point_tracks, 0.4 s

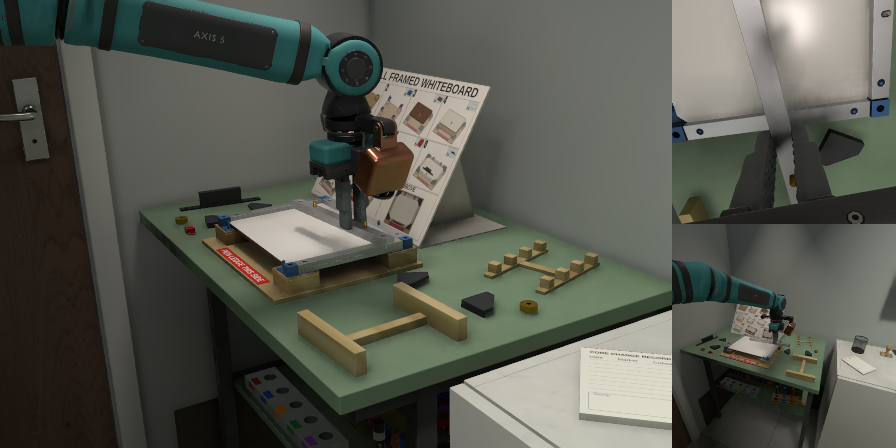R 25 -8 1166, 5 95 32, 84 -21 51, 15. Base. Camera 1258, -5 -95 -32
0: (348.7, 137.5, 1.128)
1: (342.2, 220.3, 1.158)
2: (361.6, 215.4, 1.175)
base: (0.000, 0.000, 0.000)

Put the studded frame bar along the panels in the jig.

0: (271.7, 135.0, 1.158)
1: (270.4, 214.7, 1.192)
2: (282.8, 212.3, 1.201)
